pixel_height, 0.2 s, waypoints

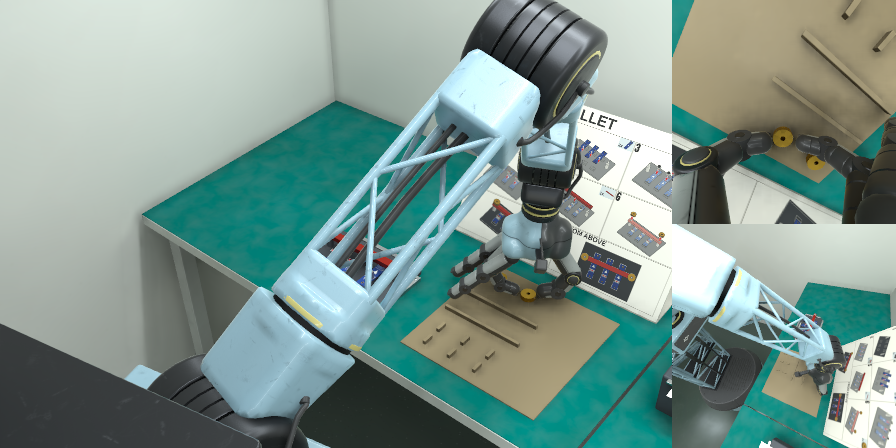R 270 1009 1096, -4 100 0, -98 -4 17, 27, tips 0 -26 157, 30 125 157, 0 24 160, -30 123 158. Camera 1022, -4 61 79, 100 6 0

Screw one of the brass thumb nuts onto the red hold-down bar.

R527292014500500500491t500504500i500500500m500495500r500502498
